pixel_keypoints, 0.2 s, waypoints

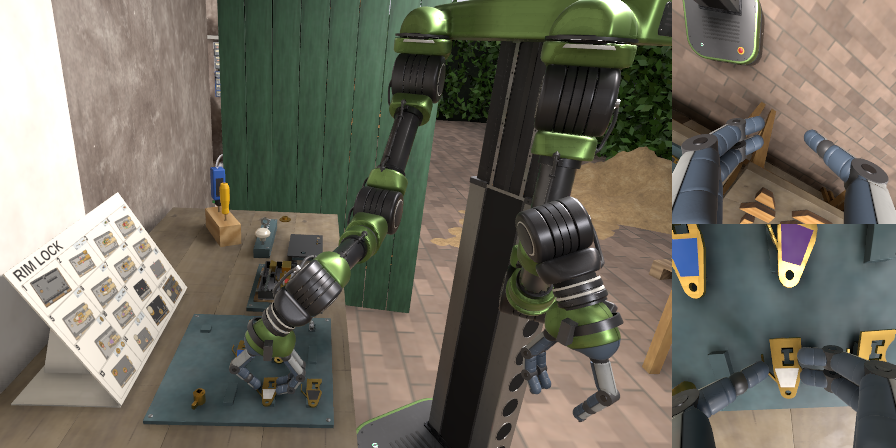R -128 312 844, -9 93 36, 100 7 6, 28, tips 0 -23 129, 12 21 130, -12 22 130. L 313 239 624, -6 93 37, 53 35 -78, 43, tips 0 31 145, 12 -29 146, -12 -30 146. Base. Camera 616, 6 -93 -37

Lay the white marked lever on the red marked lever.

R434660496423739497440740496t500505498i500498499m500496499 L744645500743776500702732500t500500500i500500500m500501500 B500500500
